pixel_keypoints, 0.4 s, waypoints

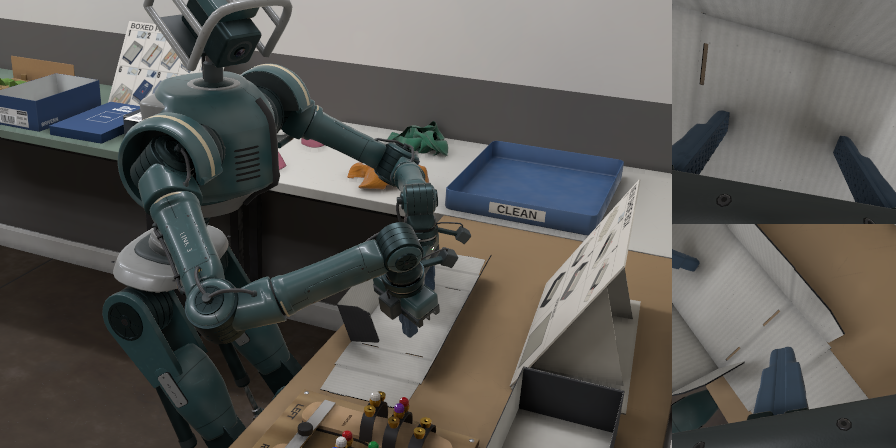R 127 179 1508, 14 68 72, 64 49 -59, 0. L 176 145 1786, 7 93 36, -35 36 -86, 99. Base. Camera 853, 2 -92 -40

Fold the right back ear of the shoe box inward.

R588588485589648487596663484 L583535504576637503593597506 B500500500
